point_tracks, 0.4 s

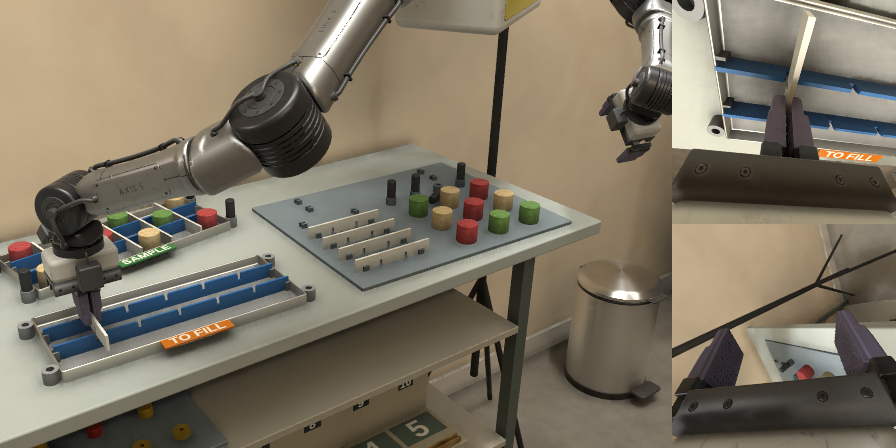R 561 -180 1557, -6 33 94, 23 92 -31, 94. L -361 128 1148, 0 91 41, 84 -23 50, 3. Base. Camera 644, 0 -91 -42
0: (644.4, 103.7, 1.444)
1: (608.4, 107.1, 1.575)
2: (627.8, 158.2, 1.540)
10: (76.3, 236.2, 1.098)
11: (95.6, 308.2, 1.154)
12: (79.9, 312.7, 1.142)
base: (0.000, 0.000, 0.000)

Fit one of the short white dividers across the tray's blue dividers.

0: (644.4, 103.6, 1.444)
1: (608.4, 107.1, 1.575)
2: (627.8, 158.2, 1.540)
10: (76.5, 241.0, 1.104)
11: (94.7, 312.7, 1.159)
12: (81.2, 316.7, 1.149)
